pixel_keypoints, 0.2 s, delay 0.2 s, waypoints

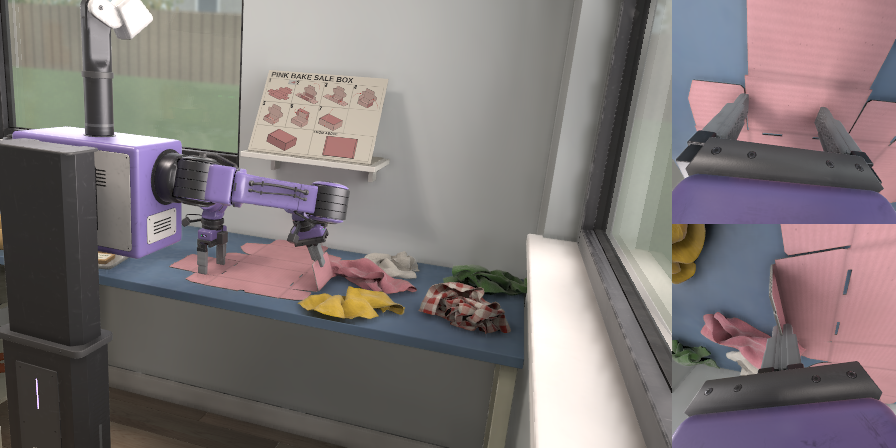R -49 113 1744, 29 87 40, -93 16 32, 2. L -388 129 1827, -7 97 25, 34 -22 91, 94. Base. Camera 629, 7 -96 -25

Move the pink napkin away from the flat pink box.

R451513514476557508473560506 L377512503385560503367575503 B500500500
